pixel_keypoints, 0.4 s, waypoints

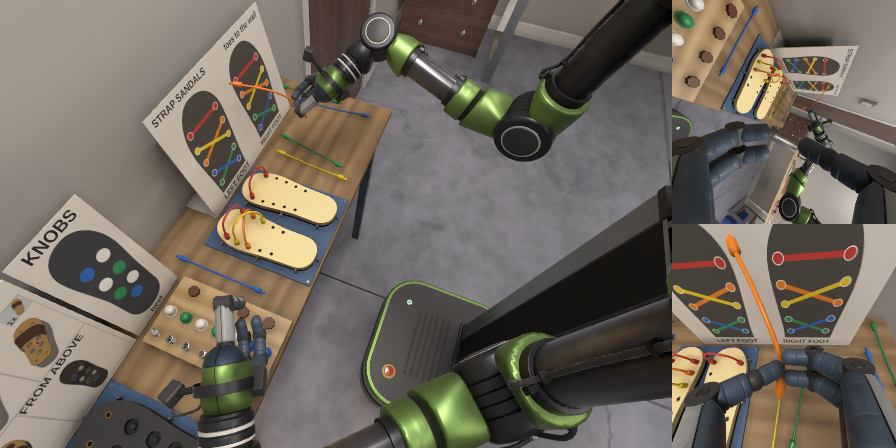R -96 -283 829, -74 17 65, 26 -82 50, 0, tips 0 -8 130, 12 6 132, -12 6 131. L -130 121 503, -6 -55 83, -15 -82 -56, 26, tips 0 22 129, 12 -21 131, -12 -21 130. Base. Camera 1586, 3 -49 -87

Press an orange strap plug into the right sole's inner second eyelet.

R472289472429320454431311454t500506496i500494496m500495497 L393742500403606498413641503t500500500i500500501m500500500 B500500500
